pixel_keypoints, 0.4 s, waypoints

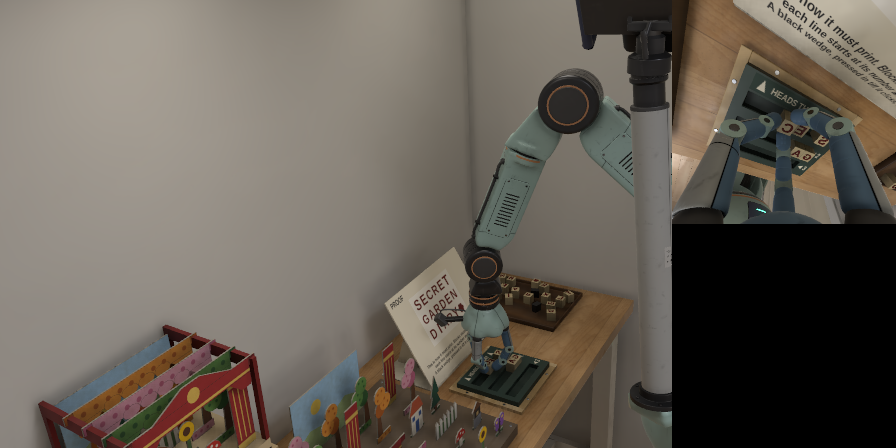R 317 294 1549, 12 90 42, 58 -41 71, 15, tips 0 -12 146, 16 8 147, -15 8 147. Base. Camera 943, -10 -92 -39

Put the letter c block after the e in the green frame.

R650633508650709511654702504t500501499i491498497m510499496 B500500500
